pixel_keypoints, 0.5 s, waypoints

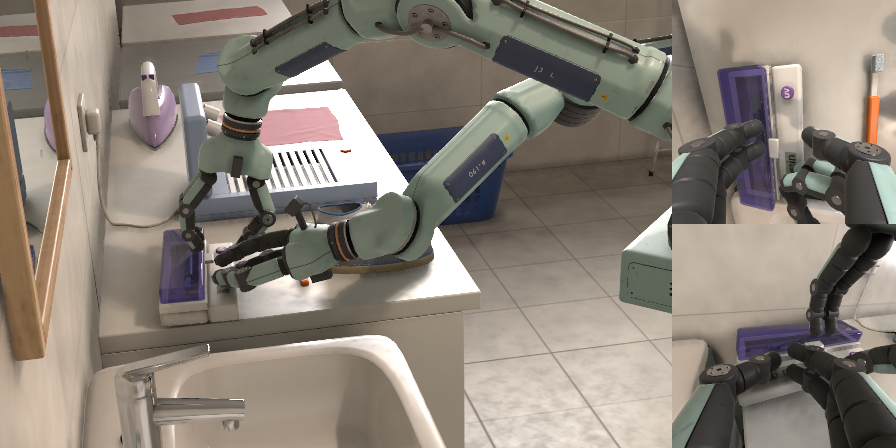R -162 72 1693, -91 24 33, 22 -39 90, 6, tips 0 -15 176, 15 13 178, -15 14 177. L -181 25 1765, -20 91 35, 97 14 18, 48, tips 0 35 177, 15 -36 178, -15 -36 178. Camera 759, -5 -92 -38

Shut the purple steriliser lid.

R463537500389572498396560501t500500500i500500500m500500501 L398407497407516497368510498t500504500i500501501m500502500
